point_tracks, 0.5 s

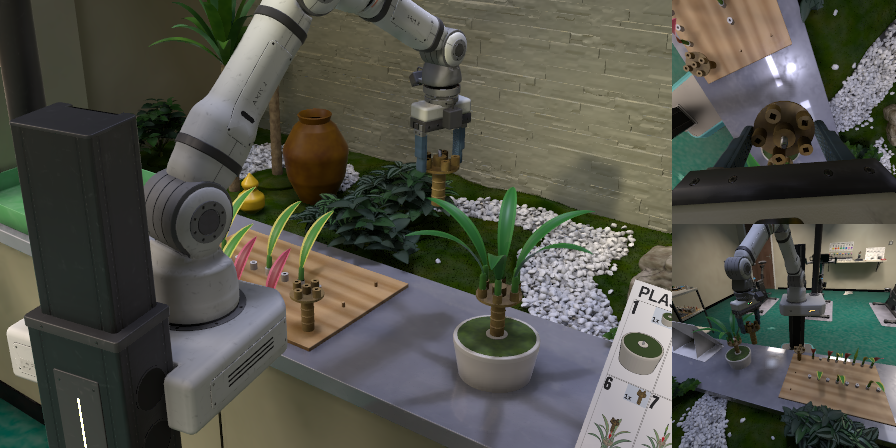R 200 -122 1839, 2 91 41, 84 -23 49, 77. Base. Camera 999, -2 -91 -41
0: (440.4, 99.9, 1.790)
1: (418.5, 165.0, 1.815)
2: (458.0, 155.0, 1.863)
base: (0.000, 0.000, 0.000)

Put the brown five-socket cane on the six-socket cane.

0: (488.3, 97.7, 1.664)
1: (481.0, 170.5, 1.675)
2: (488.7, 154.1, 1.751)
